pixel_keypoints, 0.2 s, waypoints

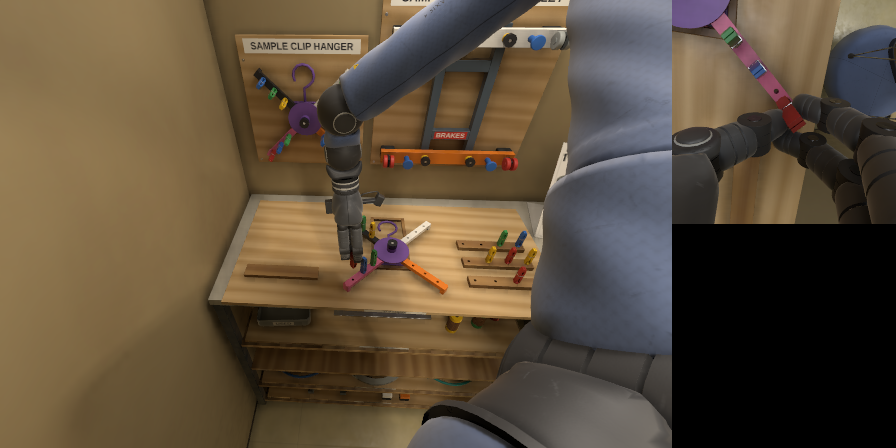R 38 71 790, 9 83 54, 2 54 -84, 0, tips 0 -8 175, 15 16 178, -15 1 174. Base. Head -32 41. Camera 1543, 0 -74 -67

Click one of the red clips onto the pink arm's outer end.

R509488513512543512512550512t500526484i500470486m500485491 B501500500
